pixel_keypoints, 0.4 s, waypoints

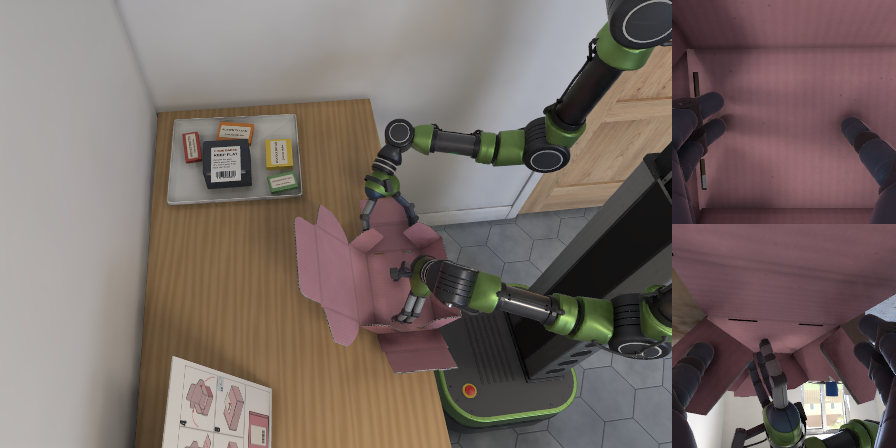R 139 14 1271, 21 96 21, 92 -26 28, 112, tips 0 -66 145, 12 64 147, -12 64 147. L 150 175 1195, -38 52 76, -1 -83 56, 91, tips 0 54 146, 12 -54 147, -12 -54 147. Base. Camera 1123, 4 -53 -85

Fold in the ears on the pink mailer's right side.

R557471481538548479584537473t500500500i500500500m500500500 L586579510560579511563646509t500506500i500500500m500504501 B500500500
